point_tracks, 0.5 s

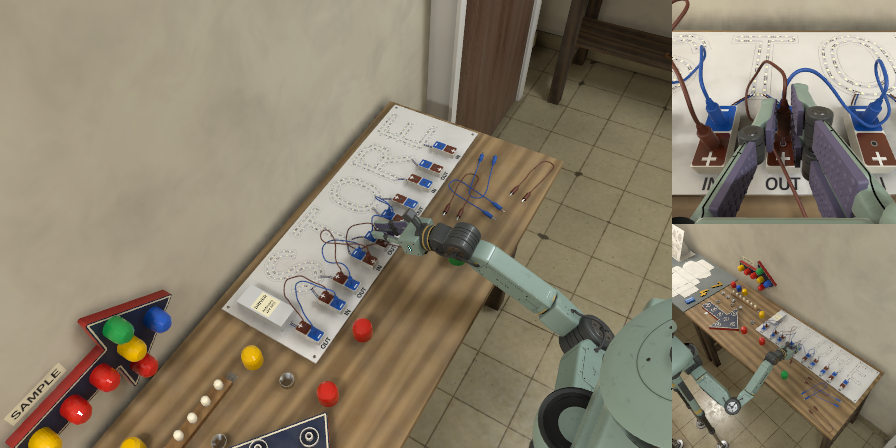R 115 20 1555, -72 -9 69, 55 -68 49, 11. Base. Camera 2102, -8 -62 -78
0: (417.0, 235.3, 1.472)
1: (376.3, 234.8, 1.547)
2: (382.5, 226.5, 1.562)
base: (0.000, 0.000, 0.000)

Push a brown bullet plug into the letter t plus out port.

0: (413.9, 227.5, 1.456)
1: (378.4, 235.8, 1.545)
2: (384.2, 227.8, 1.559)
